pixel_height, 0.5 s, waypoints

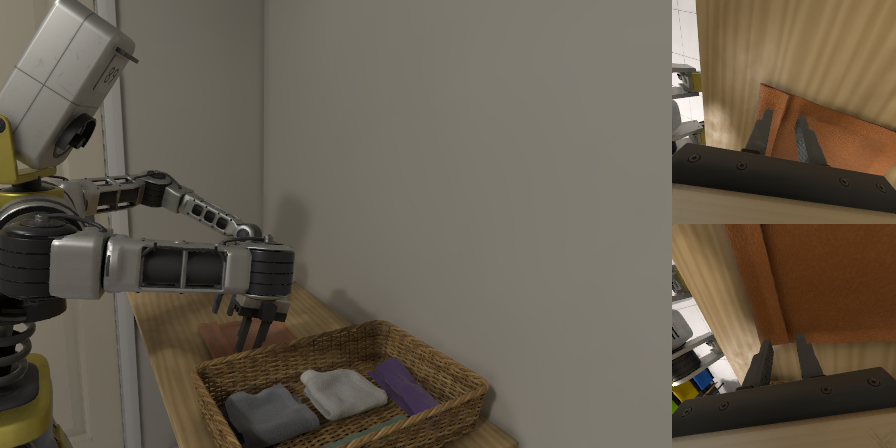R -175 477 912, -28 95 -15, 83 32 47, 30. L -280 477 1109, -28 95 -15, 82 32 46, 30. Base. Camera 532, 1 21 98, 100 -4 0

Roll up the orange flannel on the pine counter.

R222345051526500454500 L204317052526500454500 B500500500
